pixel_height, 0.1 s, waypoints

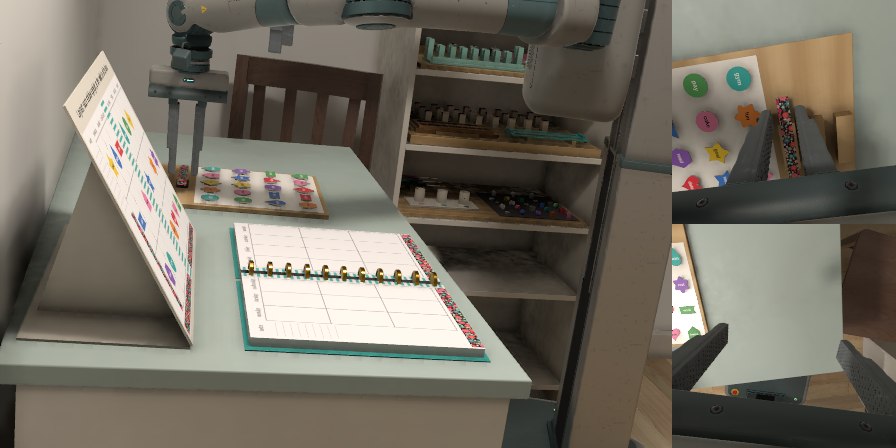R -83 247 2074, 0 100 0, 12 0 99, 128. L -213 427 1694, 0 100 0, -99 0 -10, 26. Base. Camera 478, 3 28 96, 99 -11 0

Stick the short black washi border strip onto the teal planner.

R280042232500500500500 L181179028 B500500500
